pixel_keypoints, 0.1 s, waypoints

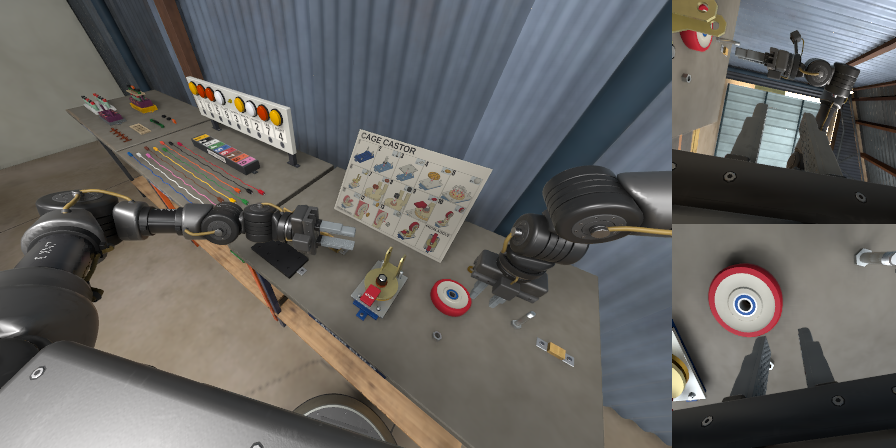R 339 168 512, 0 69 72, 85 38 -36, 29. L 29 31 486, 97 17 -16, 0 -69 -72, 34. Base. Camera 596, 0 -70 -72

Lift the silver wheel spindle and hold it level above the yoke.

R734577474680610480706628476 L460506499 B500500501
